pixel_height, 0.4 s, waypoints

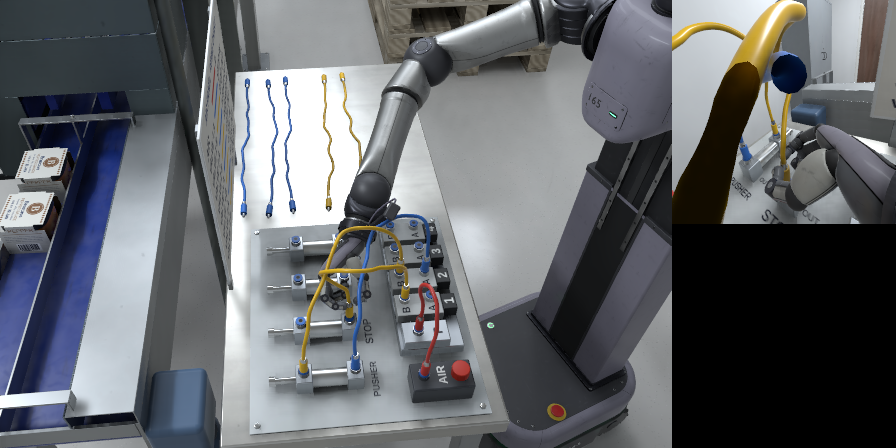R 19 814 581, 31 53 -79, -93 0 -36, 4, tips 15 27 90, 15 51 92, 5 37 62, -8 34 55. Base. Camera 893, -1 73 69, 100 1 0

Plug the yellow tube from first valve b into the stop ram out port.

R349306079500500500498t500498500i501495500m500500500r500500500
